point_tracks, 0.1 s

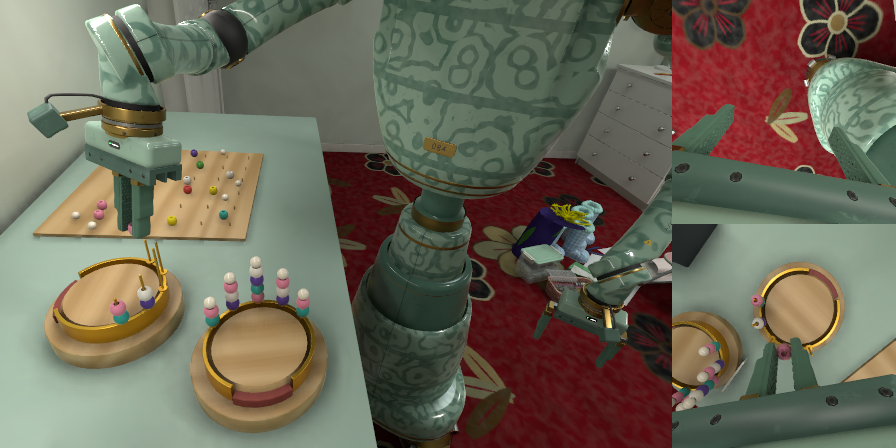R -262 0 493, -19 91 38, -88 -33 35, 17. L 489 256 798, -7 81 58, -85 -35 40, 110. Base. Camera 1282, 8 -81 -57
0: (132.3, 130.7, 0.448)
1: (142.9, 227.8, 0.486)
2: (123.4, 218.5, 0.499)
10: (594.5, 305.4, 0.729)
11: (535.2, 330.4, 0.824)
12: (602.7, 360.3, 0.772)
base: (0.000, 0.000, 0.000)

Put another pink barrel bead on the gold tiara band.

0: (131.7, 151.1, 0.424)
1: (138.7, 249.5, 0.465)
2: (126.3, 244.2, 0.471)
10: (594.5, 305.4, 0.729)
11: (535.2, 330.4, 0.824)
12: (602.7, 360.2, 0.773)
